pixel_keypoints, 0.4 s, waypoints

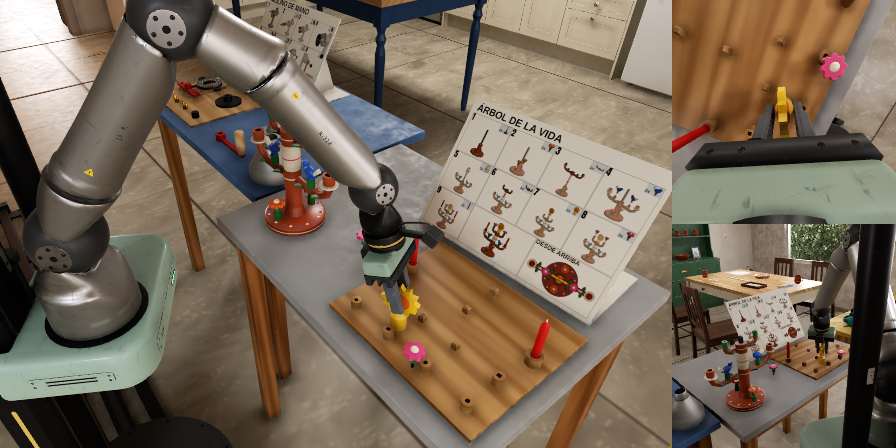R 113 133 885, 25 84 48, -46 54 -71, 27. Base. Camera 1514, -1 -80 -60

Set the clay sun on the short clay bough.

R549528501568600501558626501 B500500500
